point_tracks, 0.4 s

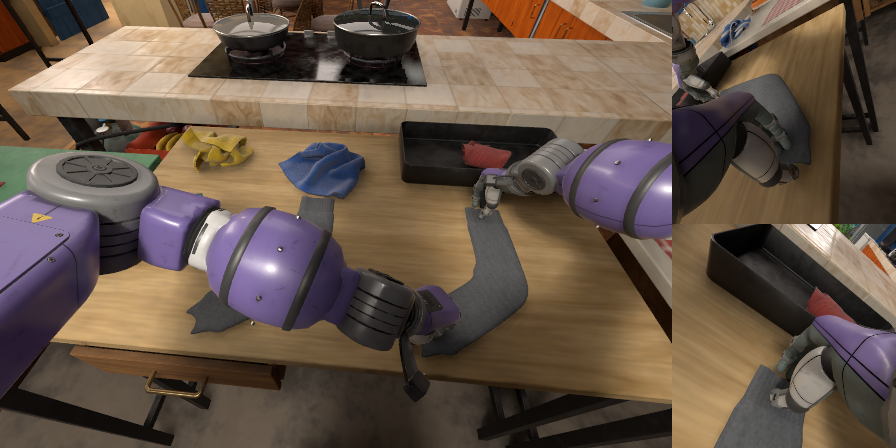R 336 -36 685, -1 68 73, 10 -73 68, 22, tips 15 28 124, 21 66 125, 4 64 125, -13 64 122. L 146 186 488, 4 65 76, -88 38 -29, 21, tips 15 -28 125, 21 -64 125, 4 -64 125, -13 -63 122. Base. Head 0 49. Camera 1305, 0 -66 -75
0: (501.5, 164.6, 0.597)
1: (481.8, 213.7, 0.670)
2: (477.6, 201.1, 0.699)
3: (0.015, 0.028, 0.124)
4: (0.021, 0.066, 0.125)
5: (0.004, 0.064, 0.125)
6: (-0.013, 0.064, 0.122)
10: (440.6, 303.1, 0.397)
11: (413.6, 341.4, 0.482)
12: (433.1, 329.2, 0.494)
13: (0.015, -0.028, 0.125)
14: (0.021, -0.064, 0.125)
15: (0.004, -0.064, 0.125)
16: (-0.013, -0.063, 0.122)
base: (0.000, 0.000, 0.000)
head: (0.001, 0.850)

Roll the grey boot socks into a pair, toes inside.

0: (501.8, 167.7, 0.595)
1: (481.6, 214.6, 0.673)
2: (478.5, 205.8, 0.693)
3: (0.015, 0.033, 0.124)
4: (0.021, 0.058, 0.125)
5: (0.004, 0.056, 0.125)
6: (-0.013, 0.054, 0.122)
10: (443.8, 301.6, 0.400)
11: (420.8, 337.1, 0.488)
12: (431.6, 330.3, 0.495)
13: (0.015, -0.039, 0.124)
14: (0.021, -0.055, 0.126)
15: (0.004, -0.056, 0.125)
16: (-0.013, -0.053, 0.122)
head: (0.002, 0.849)
